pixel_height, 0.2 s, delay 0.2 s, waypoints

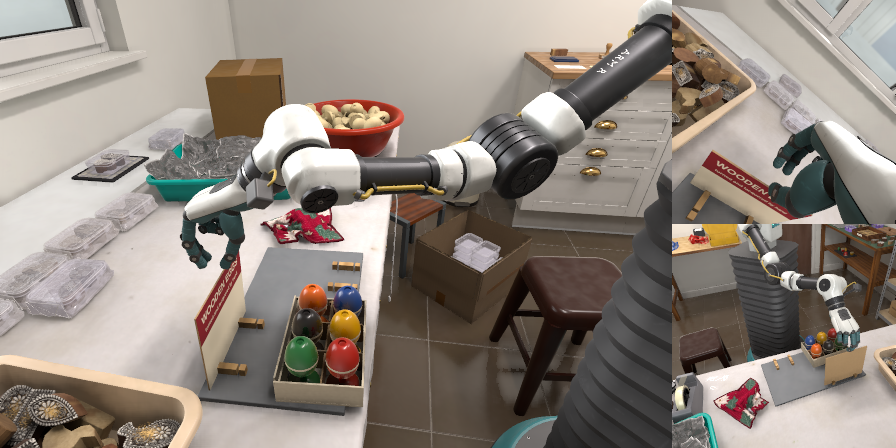R -185 351 483, -15 99 1, -98 -15 11, 16, tips 16 31 124, 23 62 125, 6 62 126, -10 40 66, -22 39 59. Base. Camera 546, -1 52 85, 100 2 0

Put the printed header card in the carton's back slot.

R218278158500502500499t500500499i501500501m500500500r500500500l501500499 B500500500
